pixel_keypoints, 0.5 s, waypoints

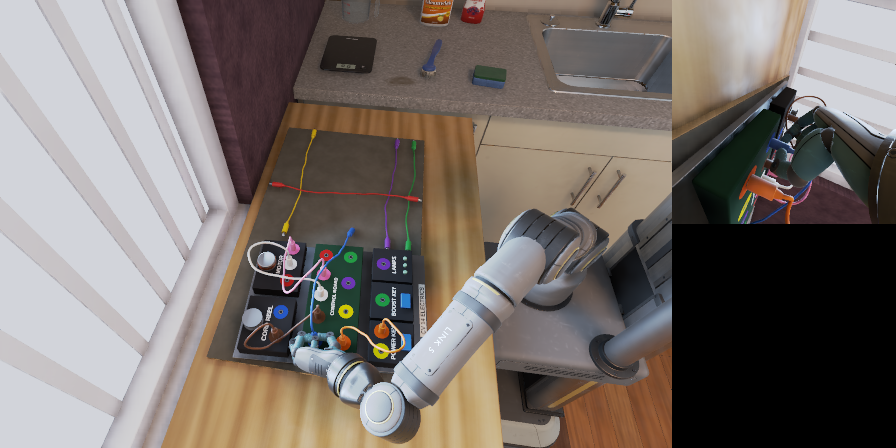R -39 191 693, -2 -35 94, -100 -2 -3, 1, tips 13 29 89, 15 48 92, 6 38 53. Base. Camera 1623, -1 -61 -79

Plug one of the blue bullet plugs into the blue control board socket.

R474747467486669472467668472t500493500i499509499m500499503 B500500500
